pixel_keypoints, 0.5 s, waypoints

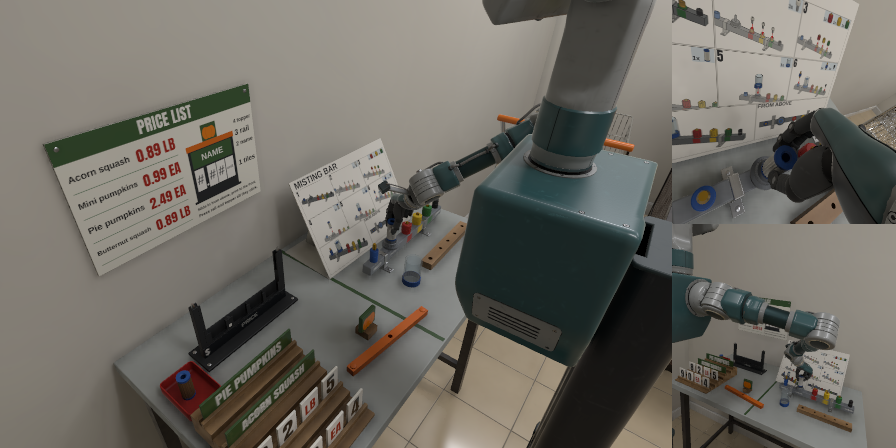R 166 6 1246, -19 82 54, -8 -56 82, 21, tips 15 26 124, 24 62 126, 7 63 125, -10 42 56, -22 42 51. Base. Camera 833, 0 -82 -57

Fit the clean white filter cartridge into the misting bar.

R566453504556509508554501499t499500500i500499500m500499500r500500500l501499501 B500500500
